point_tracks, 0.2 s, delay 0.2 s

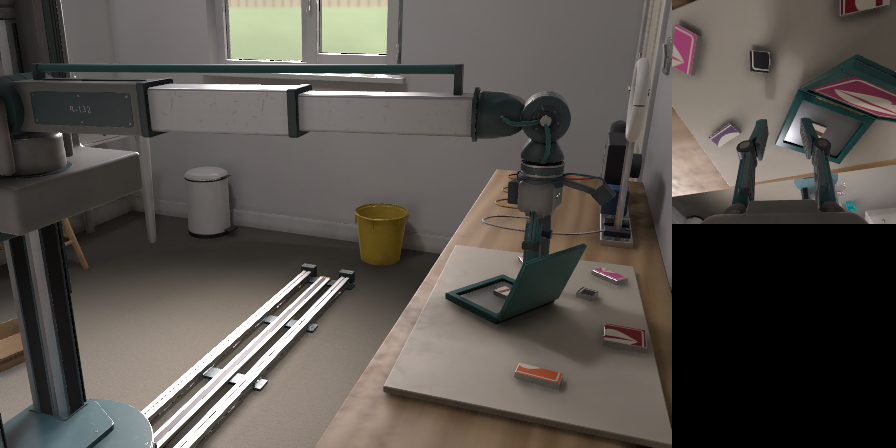R 320 57 993, 4 95 31, -54 28 -79, 42. Base. Camera 440, 0 -95 -32
0: (540.0, 185.7, 0.956)
1: (540.5, 252.2, 1.017)
2: (529.5, 264.8, 0.968)
base: (0.000, 0.000, 0.000)

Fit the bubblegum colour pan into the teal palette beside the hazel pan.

0: (585.2, 188.6, 0.992)
1: (581.4, 243.4, 1.077)
2: (614.3, 261.8, 0.998)
